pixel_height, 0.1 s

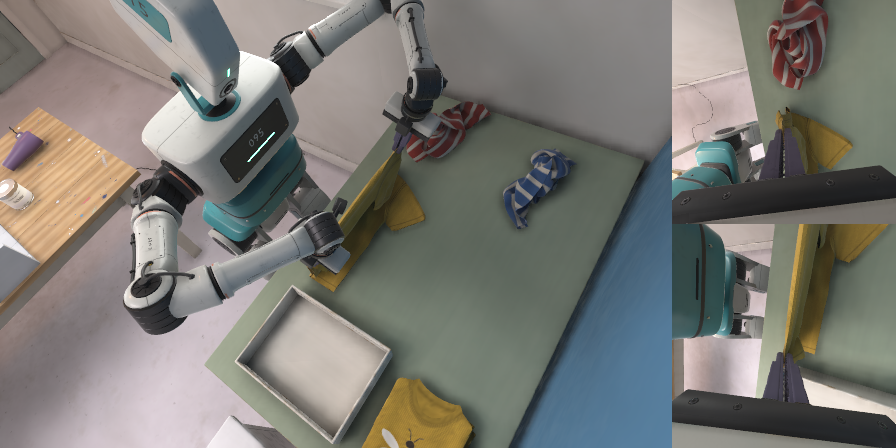R -227 851 405, -31 92 24, 74 39 -54, 4. L 2 851 718, -26 95 19, 76 32 -56, 4. Base. Camera 1004, -17 85 50, 98 20 0

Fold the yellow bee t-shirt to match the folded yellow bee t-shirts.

R318263142505500508499 L402150143504500505499 B500500500
